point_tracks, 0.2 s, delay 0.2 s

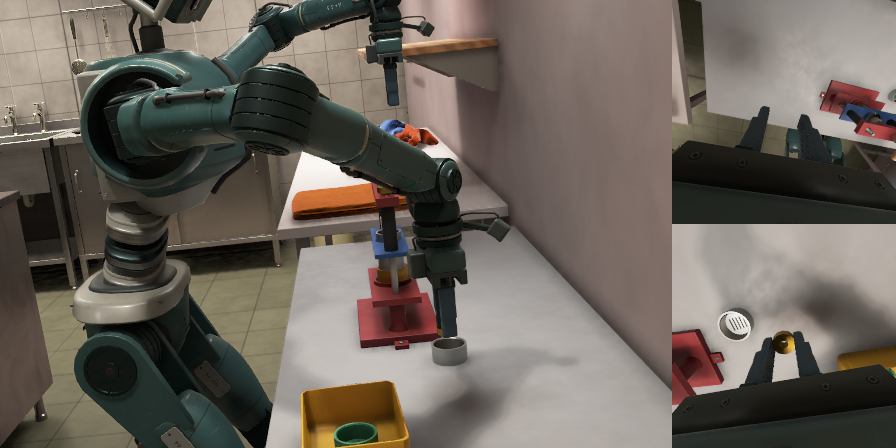R 157 142 1126, 12 97 22, 9 21 -97, 26. L 116 -254 1614, 11 97 22, 0 22 -98, 38. Base. Camera 496, -11 -97 -22
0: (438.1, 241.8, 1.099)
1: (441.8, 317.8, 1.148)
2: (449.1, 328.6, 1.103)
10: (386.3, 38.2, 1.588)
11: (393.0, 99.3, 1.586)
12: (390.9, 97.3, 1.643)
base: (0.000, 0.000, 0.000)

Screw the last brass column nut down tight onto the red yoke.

0: (428.9, 172.1, 1.100)
1: (433.1, 253.6, 1.136)
2: (438.7, 256.7, 1.117)
